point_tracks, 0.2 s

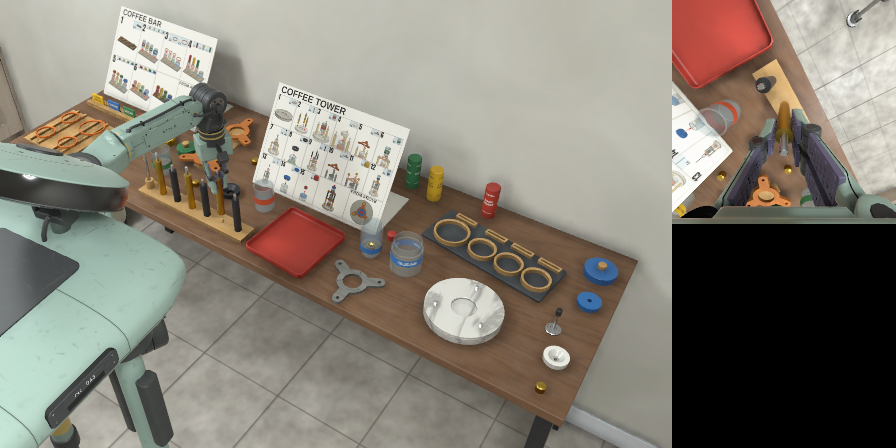R -306 -107 1784, -2 75 66, -89 29 -35, 18. Base. Camera 1253, 2 -75 -66
0: (212.3, 143.5, 1.704)
1: (224.0, 179.7, 1.790)
2: (210.0, 183.6, 1.777)
base: (0.000, 0.000, 0.000)

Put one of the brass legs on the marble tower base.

0: (212.0, 140.5, 1.697)
1: (222.6, 177.3, 1.782)
2: (210.9, 180.6, 1.771)
